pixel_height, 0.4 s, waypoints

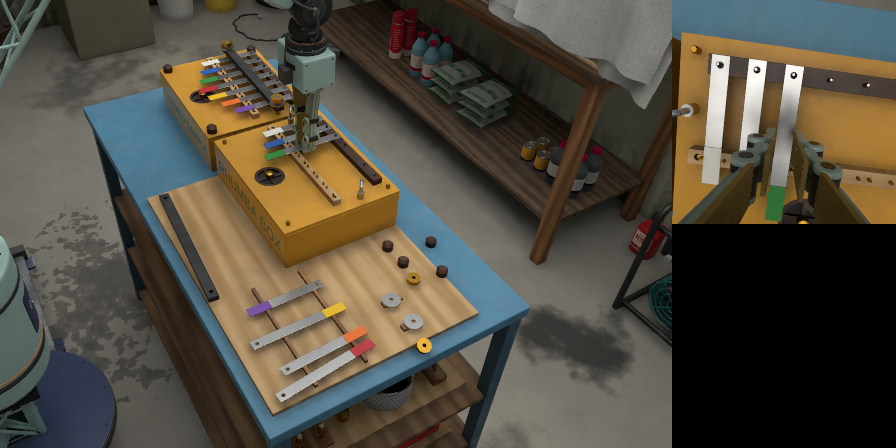R -42 917 1279, 0 100 -1, 51 0 -86, 20. Base. Camera 1072, 2 68 73, 100 -3 0

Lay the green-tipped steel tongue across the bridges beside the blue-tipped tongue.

R305139152500500500510 B500500500
